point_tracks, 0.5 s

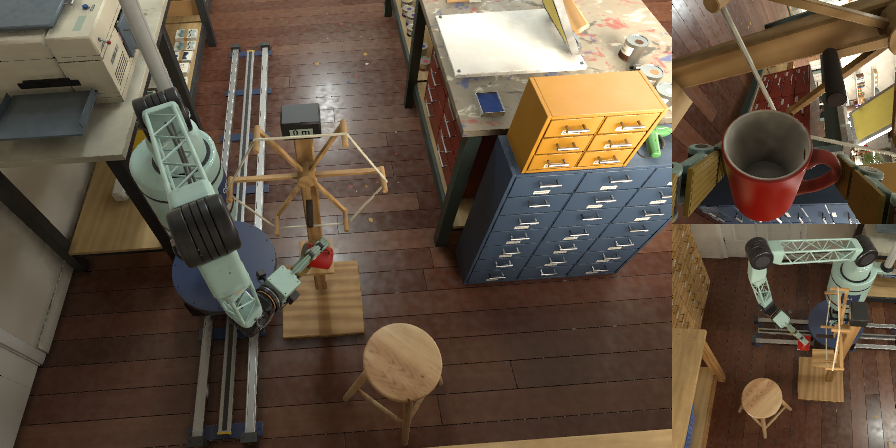R -66 99 1515, 55 -50 66, 39 -55 -74, 113. Camera 2117, -3 -56 -83
0: (293.6, 272.9, 1.436)
1: (308.6, 262.0, 1.565)
2: (322.8, 242.2, 1.466)

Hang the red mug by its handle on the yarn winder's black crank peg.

0: (283.9, 261.5, 1.437)
1: (301.5, 248.8, 1.557)
2: (310.9, 230.1, 1.465)
